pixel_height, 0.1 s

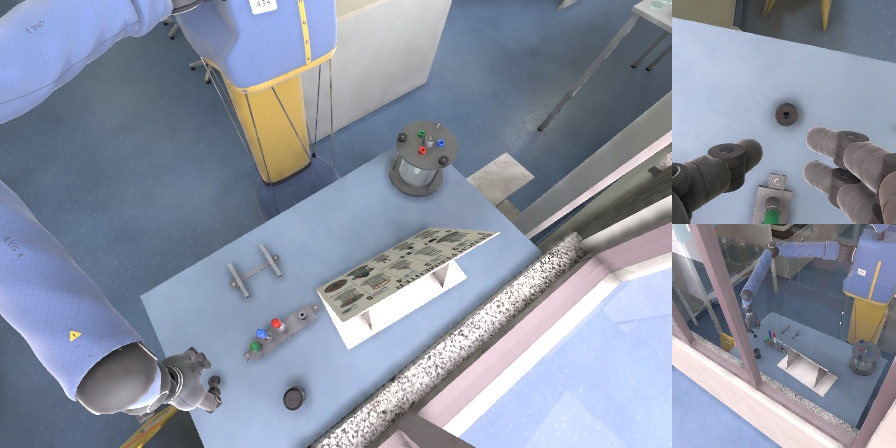R -304 817 -23, 0 100 1, -67 -1 74, 34, tips 0 -29 177, 15 27 178, -15 27 178. Base. Camera 922, 0 90 43, 100 0 0

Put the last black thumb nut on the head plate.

R207379088498499500499t500500500i500499500m500500500 B500500500
